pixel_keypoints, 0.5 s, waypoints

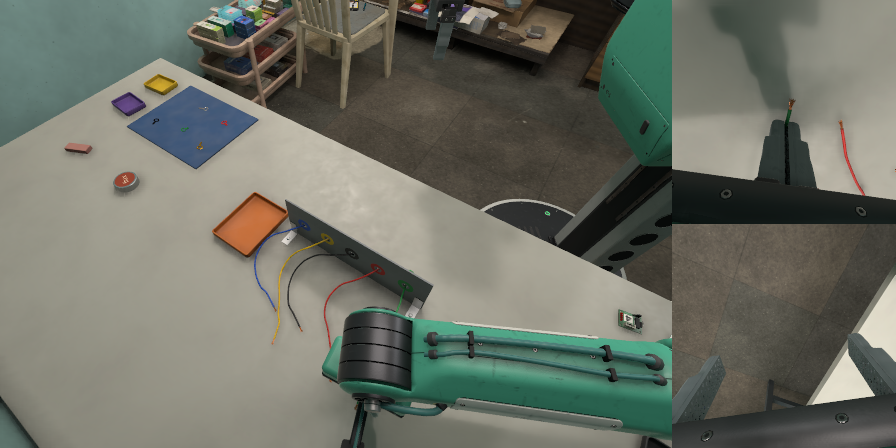R 205 -386 702, 2 56 83, -3 83 -56, 110. L 43 245 508, 1 56 83, -89 -37 26, 1. Camera 589, -1 -57 -82

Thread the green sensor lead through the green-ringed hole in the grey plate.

R613129500594198500602246500 L522763464513774470524784472
